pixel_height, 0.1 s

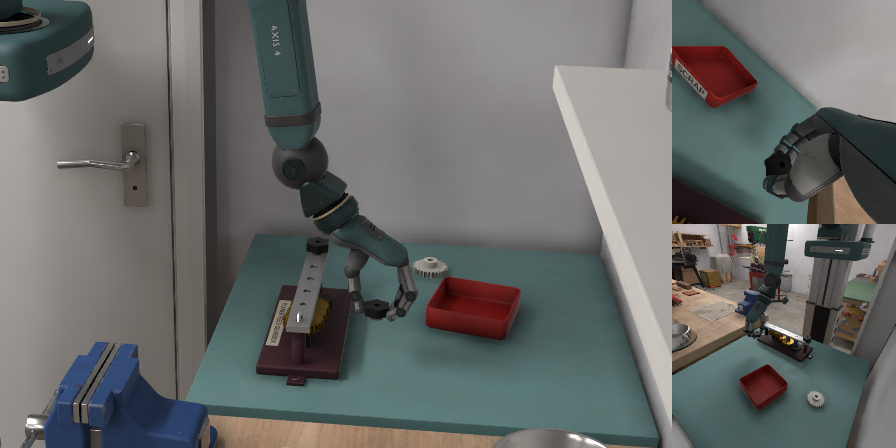R 78 684 1409, -1 100 0, 98 1 -20, 29, tips 15 24 124, 22 68 126, 4 68 125. Camera 775, 1 37 93, 100 -3 0

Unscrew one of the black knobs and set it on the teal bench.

R375336043499500499486t502517496i499489497m500496499
